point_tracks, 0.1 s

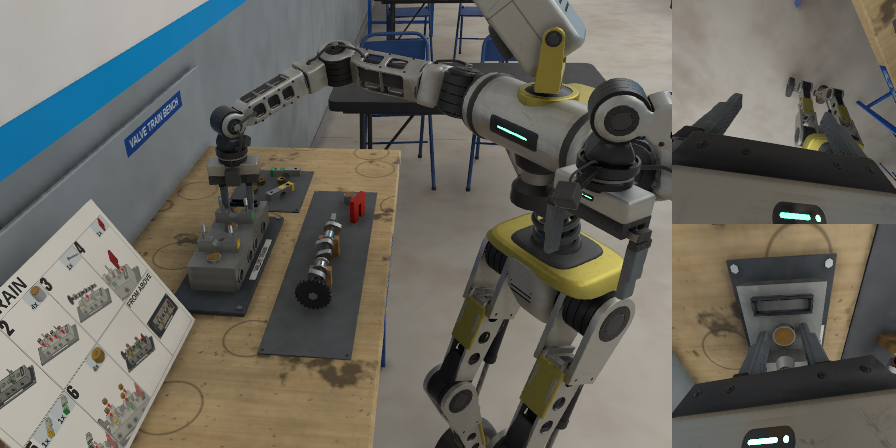R -223 -36 1401, 4 86 50, 100 -5 2, 42. L 325 53 787, 4 86 50, -46 -43 77, 110. Base. Camera 745, -4 -86 -50
0: (232.1, 159.6, 1.341)
1: (224.8, 207.9, 1.400)
2: (252.0, 206.5, 1.402)
10: (602.8, 180.3, 0.727)
11: (548.6, 240.7, 0.838)
12: (627.4, 289.5, 0.737)
base: (0.000, 0.000, 0.000)

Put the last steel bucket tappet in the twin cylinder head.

0: (232.3, 157.8, 1.339)
1: (225.2, 206.3, 1.399)
2: (252.4, 204.8, 1.400)
10: (602.6, 180.1, 0.727)
11: (548.5, 240.5, 0.838)
12: (627.2, 289.2, 0.737)
